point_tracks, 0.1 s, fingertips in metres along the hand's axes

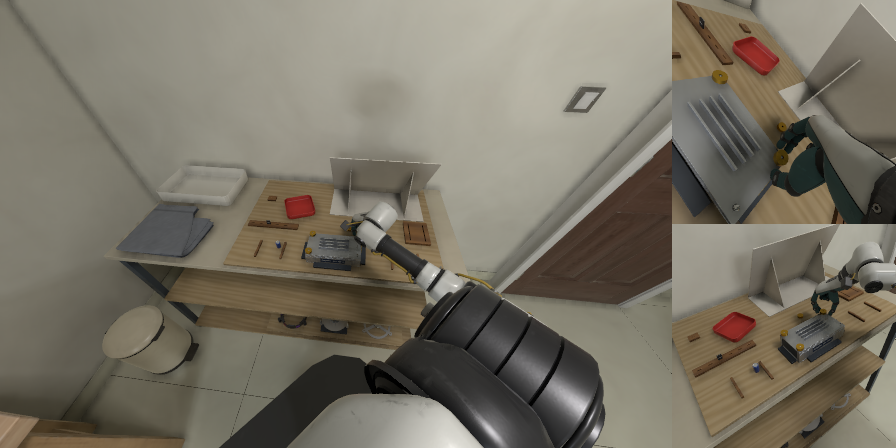R 85 48 844, -1 70 71, -27 -69 67, 31, tips 15 24 124, 24 69 125, 6 70 125, -10 40 66, -21 39 60. Base. Head -39 45. Camera 719, 0 -70 -72
0: (360.4, 212.3, 0.758)
1: (360.0, 240.7, 0.827)
2: (355.3, 230.9, 0.861)
3 thumb: (0.015, 0.024, 0.124)
4 index: (0.024, 0.069, 0.125)
5 middle: (0.006, 0.070, 0.125)
6 ring: (-0.010, 0.040, 0.066)
7 little: (-0.021, 0.039, 0.060)
base: (0.000, 0.000, 0.000)
head: (-0.681, 0.792)

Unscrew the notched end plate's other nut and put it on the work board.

0: (360.1, 212.4, 0.759)
1: (356.6, 240.7, 0.828)
2: (358.5, 230.7, 0.862)
4 index: (0.024, 0.070, 0.125)
7 little: (-0.021, 0.039, 0.059)
